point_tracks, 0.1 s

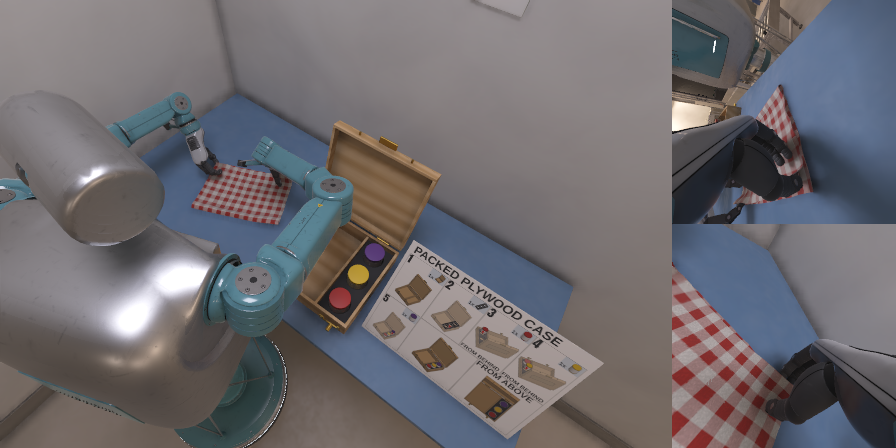R -184 -153 1153, -1 63 77, 18 -76 62, 27, tips 15 26 125, 21 68 125, 4 68 125. L -410 -197 1167, 33 33 88, -20 -89 41, 26, tips 16 -26 124, 21 -67 125, 4 -67 125. Base. Camera 922, 6 -54 -84
0: (275.8, 149.2, 1.060)
1: (278.4, 182.5, 1.138)
2: (282.2, 173.1, 1.167)
3: (0.015, 0.026, 0.125)
4: (0.021, 0.068, 0.125)
5: (0.004, 0.068, 0.125)
10: (190.0, 146.9, 1.061)
11: (214.5, 159.8, 1.176)
12: (215.2, 171.0, 1.157)
13: (0.016, -0.026, 0.124)
14: (0.021, -0.067, 0.125)
15: (0.004, -0.067, 0.125)
base: (0.000, 0.000, 0.000)

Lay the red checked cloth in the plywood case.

0: (277.8, 148.6, 1.059)
1: (280.2, 181.9, 1.137)
2: (284.1, 172.5, 1.167)
10: (188.3, 145.6, 1.060)
11: (213.0, 158.7, 1.176)
12: (213.7, 169.8, 1.157)
13: (0.015, -0.026, 0.124)
15: (0.004, -0.068, 0.125)
